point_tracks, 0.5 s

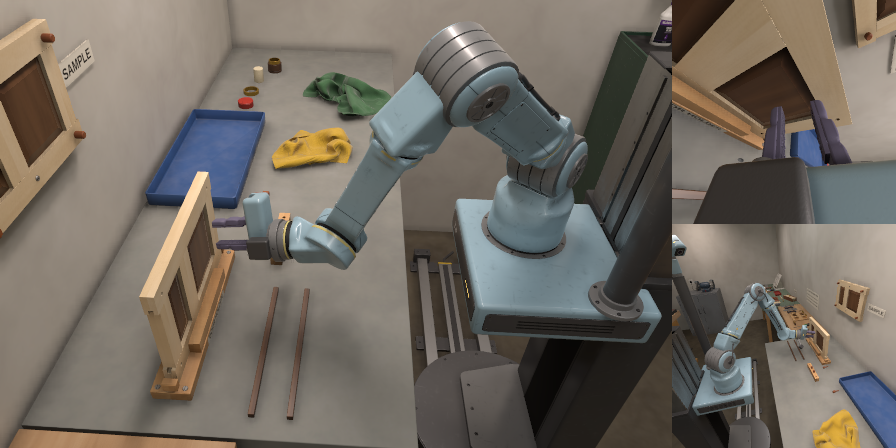R -188 29 882, -97 3 25, -11 -93 -34, 27. Base. Camera 745, 2 -77 -63
0: (290.9, 239.1, 0.852)
1: (225.7, 253.1, 0.890)
2: (220.6, 227.4, 0.874)
base: (0.000, 0.000, 0.000)

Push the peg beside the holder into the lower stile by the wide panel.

0: (293.2, 218.4, 0.912)
1: (242.4, 247.0, 0.964)
2: (238.6, 222.6, 0.973)
